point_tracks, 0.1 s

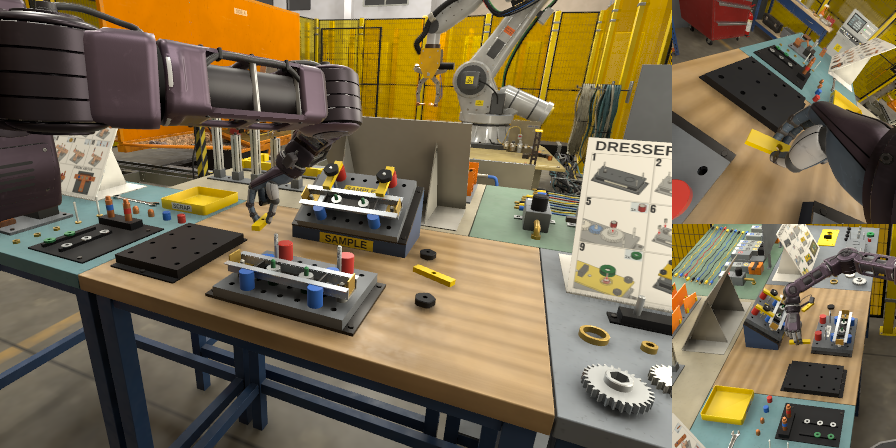R -157 -13 871, -7 98 19, -94 -13 33, 13, tips 12 27 104, 20 51 105, 6 53 105, -8 34 50, -18 33 45. Base. Camera 366, 2 -94 -34
0: (263.9, 160.3, 0.849)
1: (268.6, 217.8, 0.866)
2: (255.2, 215.9, 0.876)
3: (0.012, 0.027, 0.104)
4: (0.020, 0.051, 0.105)
5: (0.006, 0.053, 0.105)
6: (-0.008, 0.034, 0.050)
7: (-0.018, 0.033, 0.045)
base: (0.000, 0.000, 0.000)

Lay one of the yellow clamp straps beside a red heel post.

0: (270.4, 154.2, 0.796)
1: (270.9, 215.2, 0.814)
2: (262.4, 213.7, 0.822)
3: (0.015, 0.051, 0.095)
4: (0.018, 0.038, 0.101)
5: (0.005, 0.042, 0.100)
6: (-0.008, 0.034, 0.049)
7: (-0.017, 0.034, 0.044)
